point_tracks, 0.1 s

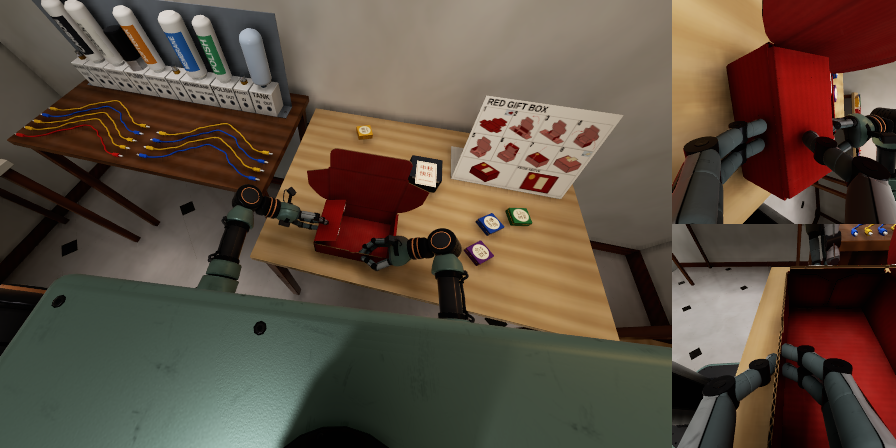R 92 98 710, -79 19 58, 13 -88 46, 0, tips 0 -11 144, 12 4 146, -12 3 145. L -53 -3 737, 82 27 50, 55 -12 -83, 39, tips 0 29 143, 12 -26 145, -12 -29 145. Base. Camera 738, 0 -46 -89
0: (400.5, 249.3, 0.641)
1: (363.9, 256.8, 0.706)
2: (364.3, 250.8, 0.715)
3: (0.000, -0.011, 0.144)
4: (0.012, 0.004, 0.146)
5: (-0.012, 0.003, 0.145)
10: (284.8, 211.3, 0.677)
11: (323.4, 220.9, 0.713)
12: (314.7, 223.1, 0.762)
13: (0.000, 0.029, 0.143)
14: (0.012, -0.026, 0.145)
15: (-0.012, -0.029, 0.145)
base: (0.000, 0.000, 0.000)

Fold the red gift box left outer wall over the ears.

0: (400.4, 249.0, 0.641)
1: (363.7, 256.4, 0.706)
2: (364.2, 250.5, 0.715)
3: (0.000, 0.002, 0.138)
4: (0.012, -0.007, 0.140)
5: (-0.012, -0.005, 0.141)
10: (289.6, 211.7, 0.669)
11: (323.8, 222.5, 0.731)
12: (317.8, 223.3, 0.755)
13: (0.000, 0.018, 0.141)
14: (0.012, -0.016, 0.143)
15: (-0.012, -0.016, 0.143)
